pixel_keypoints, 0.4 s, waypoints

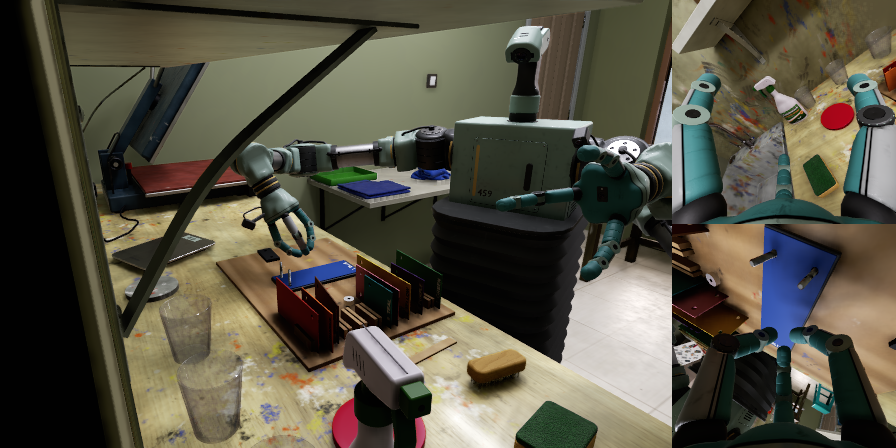R -75 58 987, 50 86 12, -19 -3 98, 17, tips 0 -17 146, 14 8 145, -14 8 145. L 279 -17 536, -88 24 -41, -45 -13 88, 142, tips 0 82 147, 71 -41 147, -71 -41 147. Base. Camera 445, -1 -95 -32

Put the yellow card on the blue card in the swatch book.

R470460472493534466496530452t500503499i495497499m505497499 L777450500668470500786490500 B500500500
